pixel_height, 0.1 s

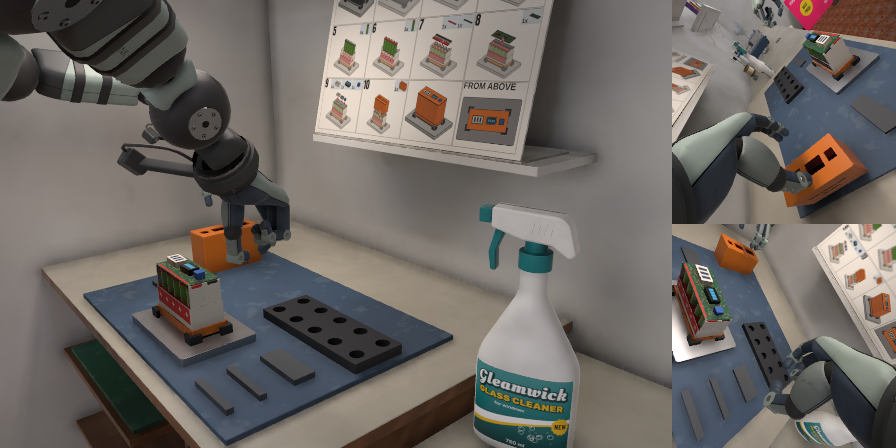R -96 218 609, 0 100 0, 48 0 88, 11, tips 15 23 90, 15 57 92, 5 36 62, -8 34 55. L -214 249 999, 0 100 0, -73 0 68, 58, tips 13 -5 104, 20 -74 105, 5 -77 105, -8 -34 56. Base. Camera 378, -1 28 96, 100 2 0

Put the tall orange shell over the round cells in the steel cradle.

R278259170500483500501t500500500i500500500m500500500r500500500 L223211109500512500501t500501500i500499500m500502500r500500500 B500500500
